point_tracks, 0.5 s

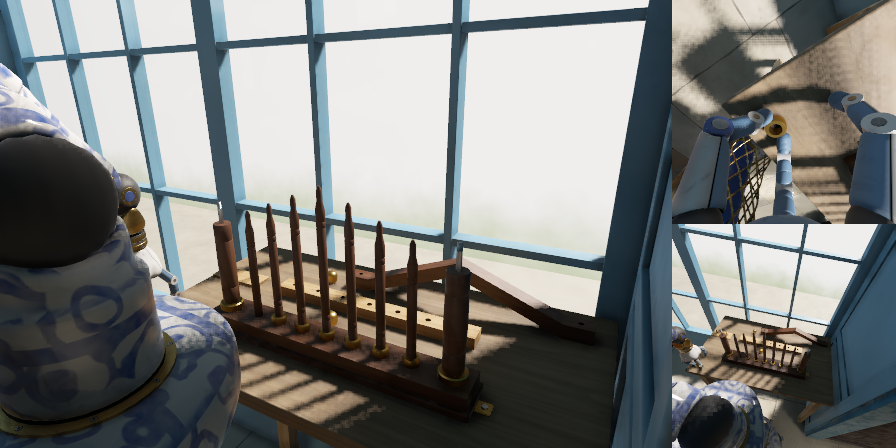R -364 181 885, 6 93 37, 100 -5 -5, 56, tips 0 -24 146, 55 31 147, -18 10 147. Base. Camera 473, -4 -94 -34
0: (133.6, 260.9, 0.841)
1: (128.5, 317.2, 0.887)
2: (166.7, 315.7, 0.883)
3: (0.000, -0.024, 0.146)
4: (0.055, 0.031, 0.147)
5: (-0.018, 0.010, 0.147)
base: (0.000, 0.000, 0.000)

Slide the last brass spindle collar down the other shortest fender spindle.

0: (131.9, 243.2, 0.829)
1: (130.7, 301.0, 0.875)
2: (161.6, 299.7, 0.872)
3: (0.000, -0.019, 0.145)
5: (-0.014, 0.004, 0.144)
